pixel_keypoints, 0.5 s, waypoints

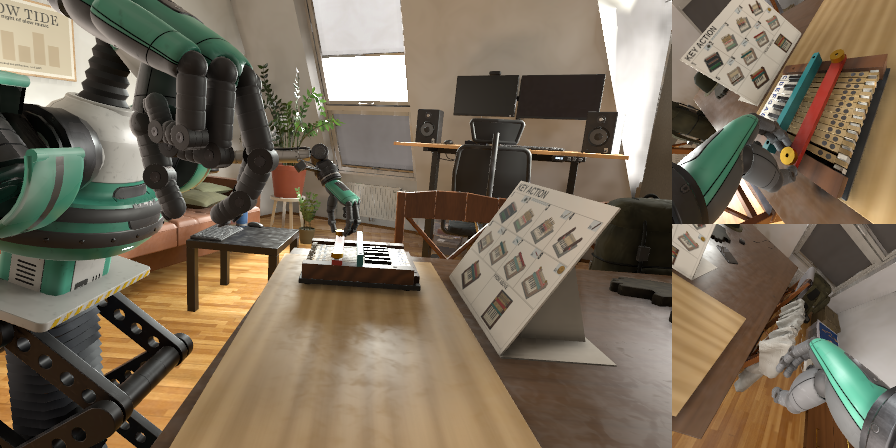R -90 -15 293, -4 98 20, 99 7 -13, 22, tips 15 28 124, 24 65 125, 6 65 125, -10 40 66, -22 39 59. L 13 16 1230, -7 98 20, -79 -18 59, 30, tips 15 -24 124, 24 -70 126, 6 -69 125, -10 -40 64, -22 -40 58. Base. Camera 352, 5 -98 -20

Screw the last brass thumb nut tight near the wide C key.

R362177499t500500500i500500500r500500500l500500500 L507444498494508478514507519t500499500i500500500m500501500r500500501l500500501 B500500500
